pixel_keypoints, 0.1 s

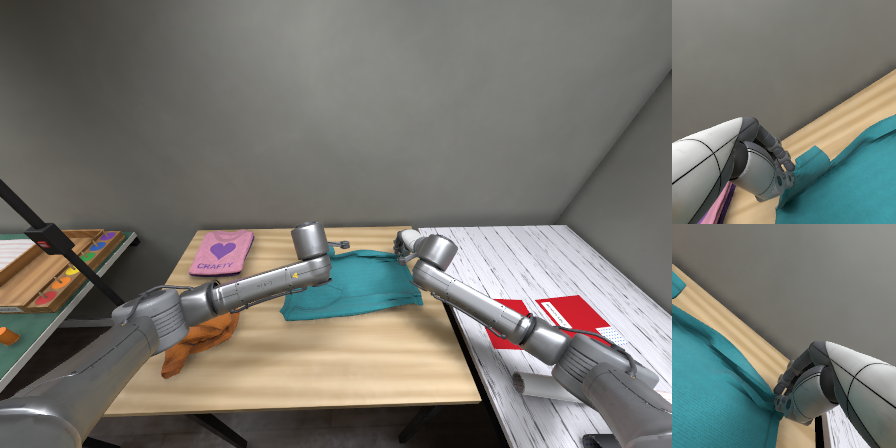R 224 104 851, -3 58 81, -14 -81 57, 0, tips 18 46 133, 25 61 135, 7 59 135, -11 56 131. L -65 81 786, -3 63 77, 14 77 -62, 0, tips 18 -45 133, 25 -60 135, 6 -58 134, -12 -55 131. Base. Camera 676, 0 -76 -65

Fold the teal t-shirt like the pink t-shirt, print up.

R574520489564550493562539498t500506498i499495498m500498499r500500500 L479512470480547478480540478t500494498i499506498m500500499r500500500 B500500500
